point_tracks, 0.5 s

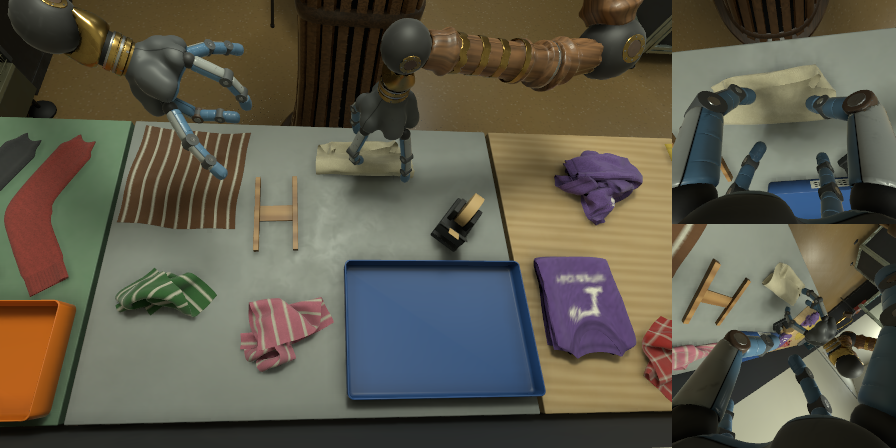R -185 -213 665, 77 24 60, 64 -29 -71, 25, tips 0 -23 179, 139 0 161, 0 22 179, -139 0 161. L 97 -184 845, -6 37 93, 76 -58 28, 89, tips 0 55 179, 67 0 183, 0 -54 179, -99 0 185. Base. Camera 800, 7 -37 -93
0: (168.3, 77.1, 0.594)
1: (230.3, 114.6, 0.681)
2: (241.2, 102.0, 0.649)
3: (0.000, -0.023, 0.179)
4: (0.139, 0.000, 0.161)
5: (0.000, 0.022, 0.179)
6: (-0.139, 0.000, 0.161)
10: (385.8, 111.5, 0.733)
11: (392.6, 133.0, 0.860)
12: (358.8, 157.3, 0.829)
13: (0.000, 0.055, 0.179)
14: (0.067, 0.000, 0.183)
15: (0.000, -0.054, 0.179)
16: (-0.099, 0.000, 0.185)
base: (0.000, 0.000, 0.000)

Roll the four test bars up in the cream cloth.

0: (155.5, 78.1, 0.584)
1: (229.9, 104.8, 0.644)
2: (232.6, 87.8, 0.605)
4: (0.140, 0.000, 0.160)
6: (-0.140, 0.000, 0.160)
10: (379.7, 117.1, 0.743)
11: (386.5, 137.2, 0.871)
12: (354.5, 162.7, 0.838)
13: (0.000, 0.054, 0.179)
14: (0.060, 0.000, 0.182)
15: (0.000, -0.054, 0.178)
16: (-0.098, 0.000, 0.186)
